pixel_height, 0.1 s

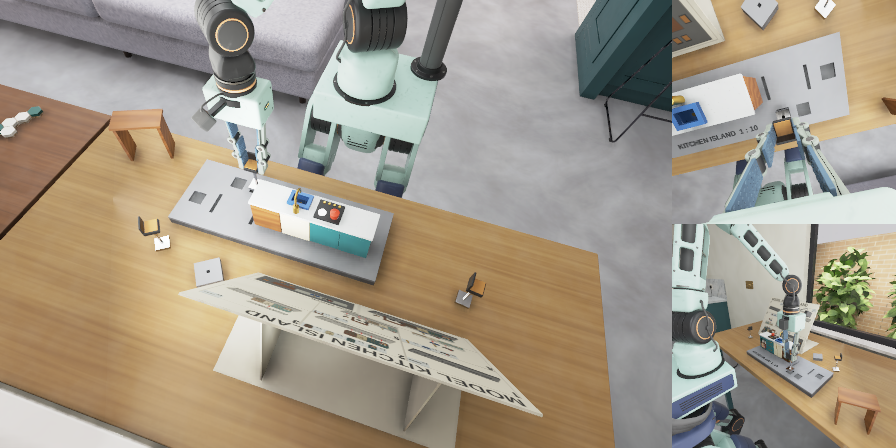R -136 565 496, 0 100 0, -95 0 30, 29. Base. Camera 679, 5 85 53, 100 -6 0

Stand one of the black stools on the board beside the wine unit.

R252160111500500500495 B500500500
